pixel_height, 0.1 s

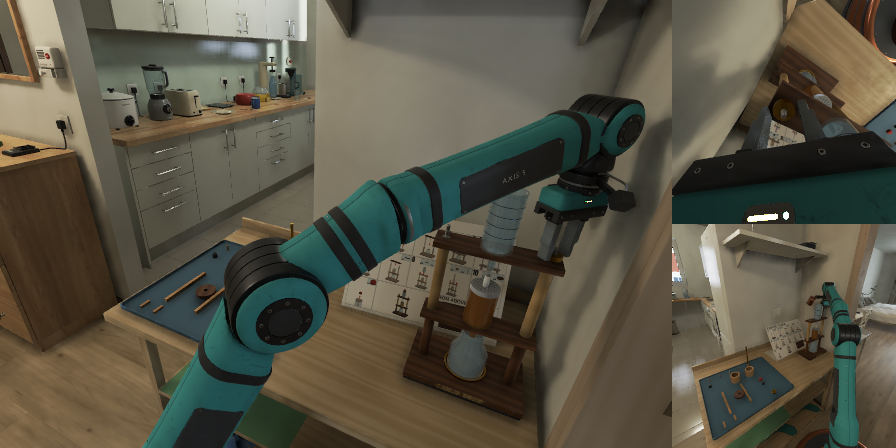R 410 314 561, 0 100 0, -94 0 -33, 38. Base. Camera 676, 2 44 90, 100 -4 0

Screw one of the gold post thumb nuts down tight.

R554250361500500500481 B500500500
